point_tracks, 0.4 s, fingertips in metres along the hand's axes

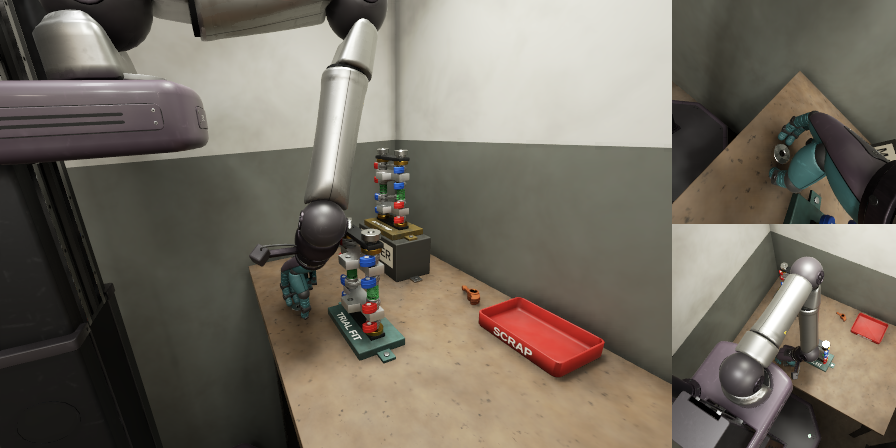R -79 172 642, 6 95 30, -50 -24 83, 45, tips 15 17 124, 24 77 125, 7 77 125, -10 40 66, -22 39 59. Base. Camera 372, -6 -95 -30
0: (291.7, 252.2, 0.605)
1: (303.9, 312.2, 0.615)
2: (291.7, 298.0, 0.669)
3 thumb: (0.015, 0.017, 0.124)
4 index: (0.024, 0.077, 0.125)
5 middle: (0.007, 0.077, 0.125)
6 ring: (-0.010, 0.040, 0.066)
7 little: (-0.022, 0.039, 0.059)
base: (0.000, 0.000, 0.000)

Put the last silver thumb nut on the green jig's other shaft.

0: (291.7, 252.5, 0.606)
1: (301.9, 310.0, 0.624)
2: (293.5, 300.3, 0.661)
3 thumb: (0.015, 0.028, 0.124)
4 index: (0.024, 0.066, 0.125)
5 middle: (0.007, 0.065, 0.125)
7 little: (-0.021, 0.040, 0.060)
